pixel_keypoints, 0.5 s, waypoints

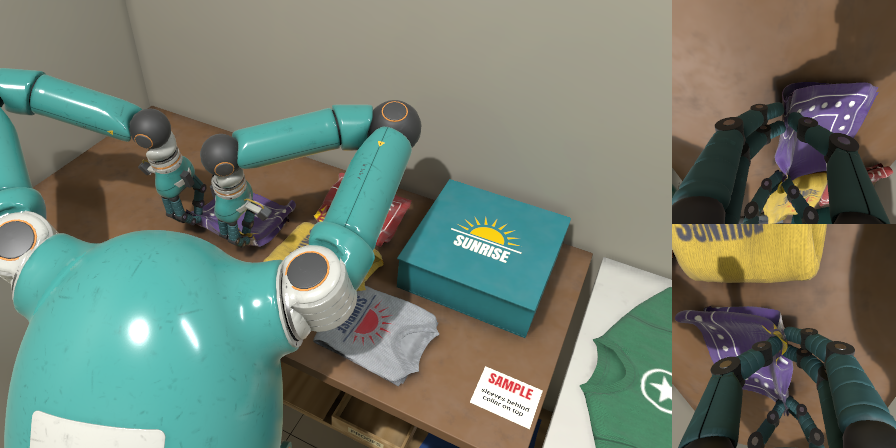R -187 21 1227, 3 59 81, -47 72 -51, 0, tips 0 -10 145, 12 7 146, -12 4 147. L -297 -21 1272, 16 64 75, 48 -71 51, 1, tips 0 12 146, 12 -8 147, -12 -4 147. Base. Camera 897, 0 -74 -68

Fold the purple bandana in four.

R391480497404528497398539497t500513494i500493497m500488494 L330445497354501496350508498t500486494i500511495m500510495
